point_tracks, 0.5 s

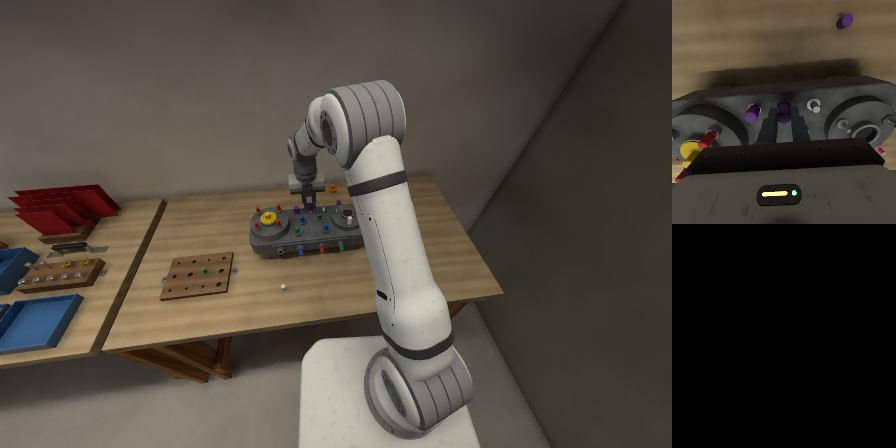R -92 -67 833, 1 66 76, 99 -11 9, 18. Base. Head -3 49. Camera 725, 0 -65 -76
0: (305.3, 176.1, 0.743)
1: (303.3, 204.3, 0.832)
2: (314.2, 203.2, 0.835)
base: (0.000, 0.000, 0.000)
head: (-0.051, 0.862)

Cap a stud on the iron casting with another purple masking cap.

0: (305.4, 177.3, 0.747)
1: (304.9, 205.1, 0.836)
2: (312.8, 204.3, 0.839)
